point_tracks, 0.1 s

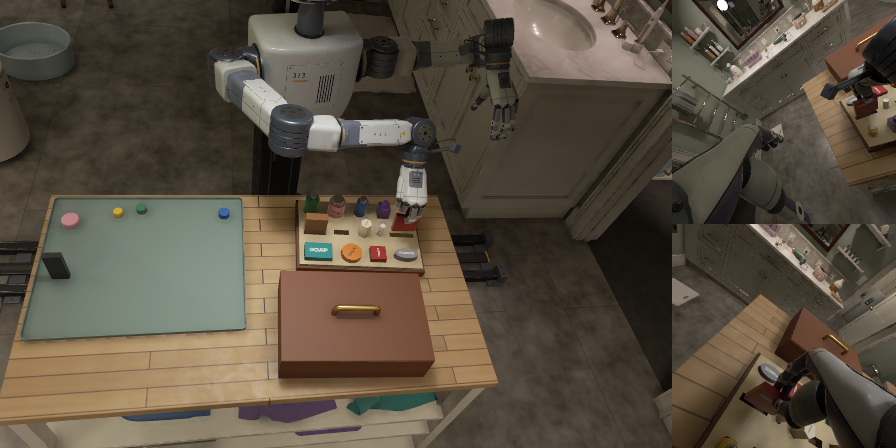R 193 -25 1380, -15 61 78, 6 79 -61, 8, tips 16 33 124, 23 56 125, 7 56 125, -10 43 56, -22 42 51. L 397 -274 1399, -15 61 77, -33 -77 54, 96, tips 15 12 123, 21 -106 124, 4 -106 125, -13 -107 122, -28 -104 102. Base. Camera 1153, 15 -61 -77
0: (420.8, 182.9, 1.287)
1: (407.5, 209.5, 1.389)
2: (409.0, 217.6, 1.372)
3: (0.016, 0.033, 0.124)
4: (0.023, 0.056, 0.125)
5: (0.007, 0.056, 0.125)
6: (-0.010, 0.043, 0.056)
7: (-0.022, 0.042, 0.051)
10: (501.7, 83.3, 1.306)
11: (473.5, 106.1, 1.431)
12: (494.6, 134.9, 1.368)
13: (0.015, 0.012, 0.123)
14: (0.021, -0.106, 0.124)
15: (0.004, -0.106, 0.125)
16: (-0.013, -0.107, 0.122)
17: (-0.028, -0.104, 0.102)
base: (0.000, 0.000, 0.000)

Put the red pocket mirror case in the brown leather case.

0: (419.9, 187.1, 1.302)
1: (407.1, 214.2, 1.401)
2: (408.2, 220.1, 1.389)
3: (0.016, 0.048, 0.119)
4: (0.022, 0.048, 0.122)
5: (0.006, 0.049, 0.122)
6: (-0.010, 0.043, 0.055)
7: (-0.021, 0.041, 0.051)
10: (501.5, 83.2, 1.306)
11: (473.3, 106.0, 1.431)
12: (494.4, 134.8, 1.368)
